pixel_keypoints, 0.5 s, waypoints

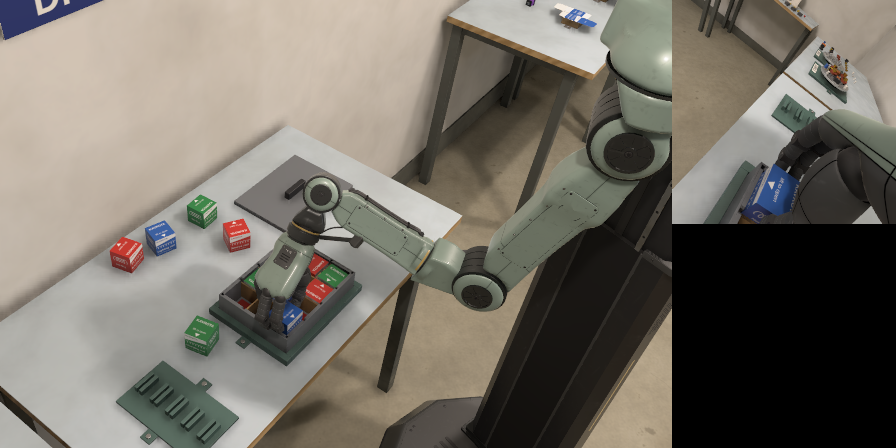R -102 179 1412, -9 72 68, -58 52 -62, 45, tips 19 21 149, 31 85 150, 9 85 150, -13 51 68. Base. Camera 1189, 9 -72 -69

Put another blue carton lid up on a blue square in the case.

R451573501457621500439647503t500499500i500500500m500500500r500499500
